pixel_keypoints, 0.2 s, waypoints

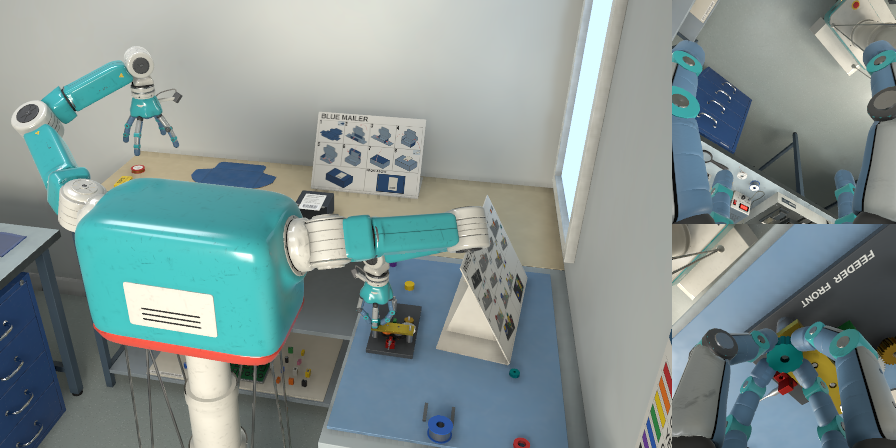R 105 255 1778, -1 87 49, 99 6 -9, 20, tips 0 -16 123, 16 0 123, 0 18 123, -18 0 123. L -496 -221 1790, 0 87 49, 97 12 -21, 126, tips 0 73 123, 73 0 123, 0 -73 123, -73 0 123. Base. Camera 1175, 0 -87 -49

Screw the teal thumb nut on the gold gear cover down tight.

R540586499535640501543644496t500511495i486500493m500483491r517500492 L309311500340379500291372500 B500500500
